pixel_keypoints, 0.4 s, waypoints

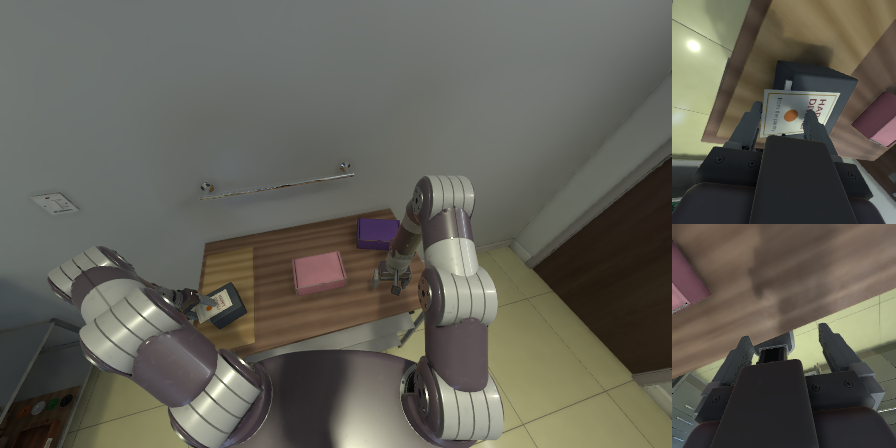R 193 220 831, 0 66 75, 100 0 0, 94. L -474 306 818, 27 48 83, 76 -64 12, 60. Base. Head 0 48. Camera 906, 0 -67 -74

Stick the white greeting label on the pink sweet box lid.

L340607478378606481359629481 B500500500
